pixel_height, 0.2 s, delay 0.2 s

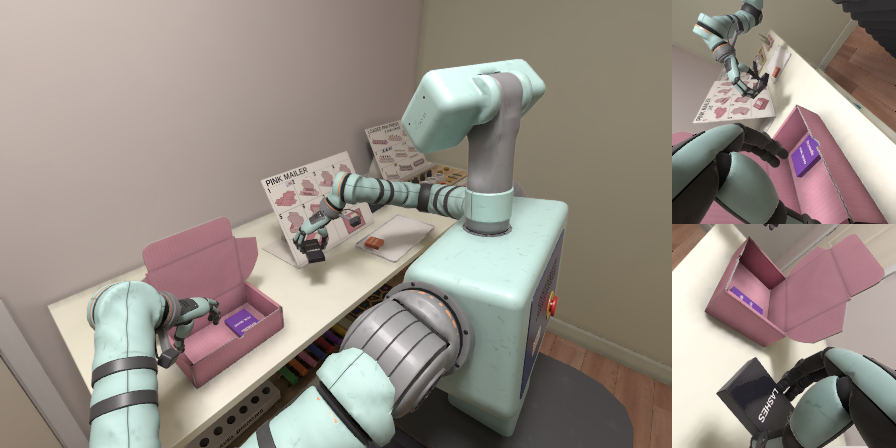R -68 499 787, -5 98 17, -96 0 -28, 42, tips 13 9 104, 17 63 105, 3 64 105. L -265 488 465, -18 96 20, -51 8 -86, 66, tips 12 0 104, 18 -78 106, 4 -79 105. Base. Camera 632, 0 47 88, 100 0 0

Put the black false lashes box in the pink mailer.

R275267132499461501485t500509499i500494499m500498500 L197332144500500500501t500500500i500500500m500500500 B500500500
